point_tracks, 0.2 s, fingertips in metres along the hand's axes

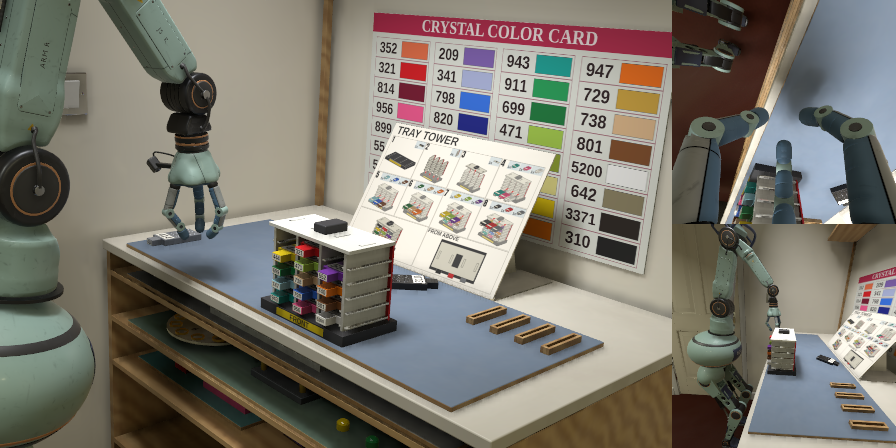R -253 10 1530, 2 95 30, 83 -18 53, 37, tips 0 -26 147, 23 13 147, -23 13 146. Base. Camera 527, 5 -96 -26
0: (192.7, 164.6, 1.494)
1: (183.0, 231.2, 1.516)
2: (211.3, 225.5, 1.545)
3 thumb: (0.000, -0.026, 0.147)
4 index: (0.023, 0.013, 0.147)
5 middle: (-0.023, 0.013, 0.146)
base: (0.000, 0.000, 0.000)

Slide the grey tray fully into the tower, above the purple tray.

0: (180.5, 163.4, 1.549)
1: (169.6, 227.6, 1.569)
2: (196.9, 222.4, 1.602)
5 middle: (-0.024, 0.013, 0.146)
